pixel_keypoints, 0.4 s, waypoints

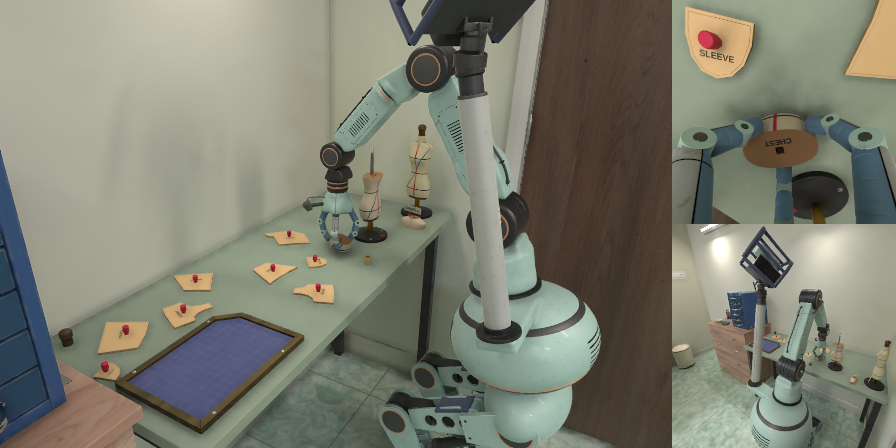R 5 43 1440, 0 92 39, 13 -38 91, 52, tips 0 -32 146, 29 16 146, -32 19 146. Base. Camera 631, 0 -92 -39

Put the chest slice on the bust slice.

R502413475504480480500469472t500508498i490498498m512491497
